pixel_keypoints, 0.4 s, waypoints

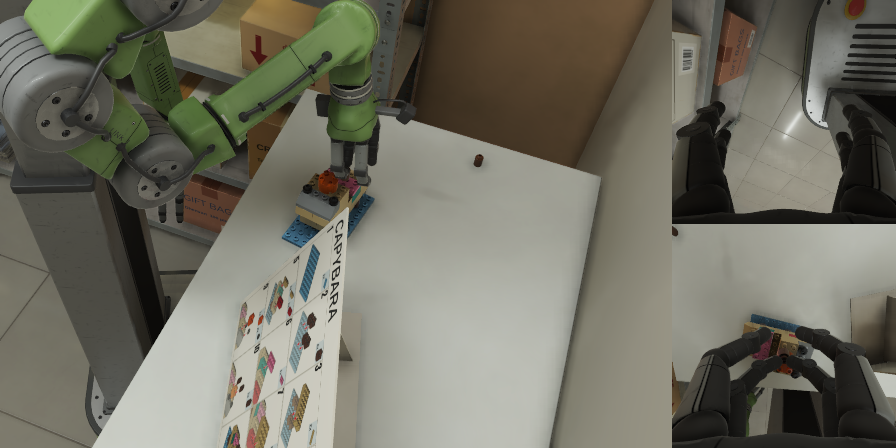R 33 -89 1151, 7 64 77, -24 76 -61, 26, tips 18 -21 147, 18 21 147, -18 10 144, -18 -10 144. L -368 -78 1668, -15 51 85, 7 86 -50, 126, tips 18 74 147, 18 -74 147, -18 -74 147, -18 74 147. Base. Camera 1815, 6 -61 -79

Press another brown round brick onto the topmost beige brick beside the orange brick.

R516336508523404509516438507t500500500i500500500m500487494r500513494 L335400500336488500338407500 B500500500
